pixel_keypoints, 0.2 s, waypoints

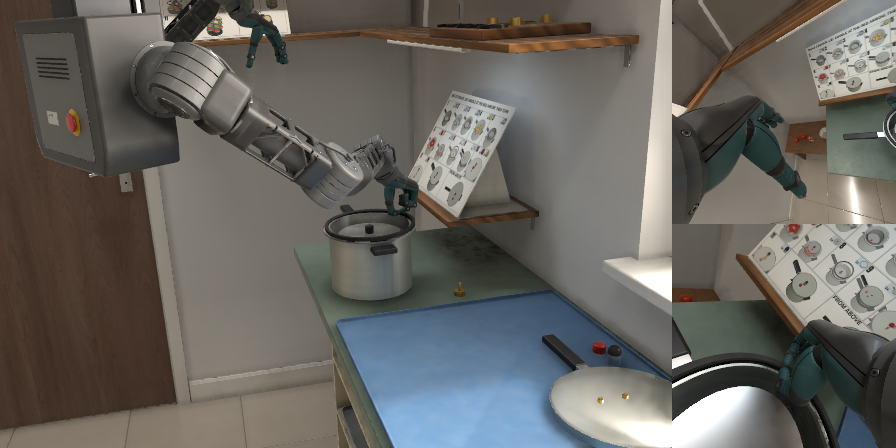R 171 -21 1751, 8 94 34, 74 -28 61, 0, tips 18 36 106, 19 54 108, 6 44 63, -10 42 56. L -186 -441 1810, 6 95 31, -74 25 -63, 96, tips 15 12 123, 21 -106 124, 4 -106 125, -13 -107 122. Base. Camera 687, -6 -95 -31

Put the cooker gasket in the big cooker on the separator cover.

R561422500560489500565486500t502516490i503485490r500499500 L427188500 B500500500
